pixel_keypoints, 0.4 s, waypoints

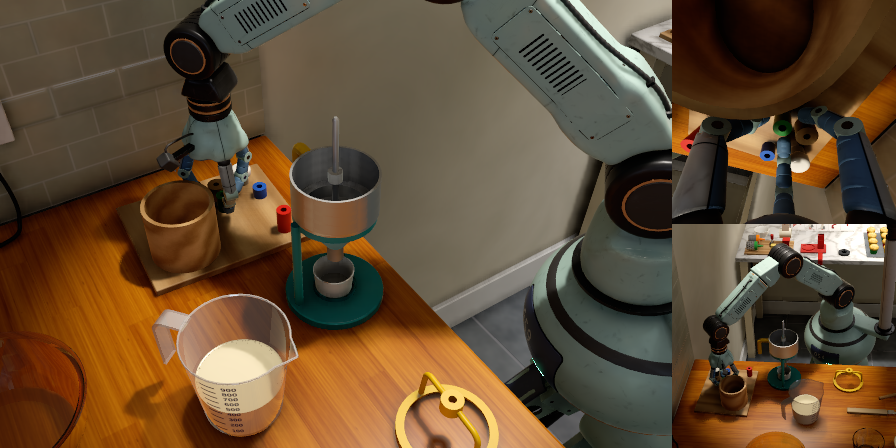R -173 -46 1051, 0 74 67, -40 -61 68, 37, tips 0 -27 147, 23 13 147, -23 13 147. Base. Camera 713, 0 -74 -67

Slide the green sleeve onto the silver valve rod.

R377359501390465510384446493t500513500i489494500m511494500 B500500500
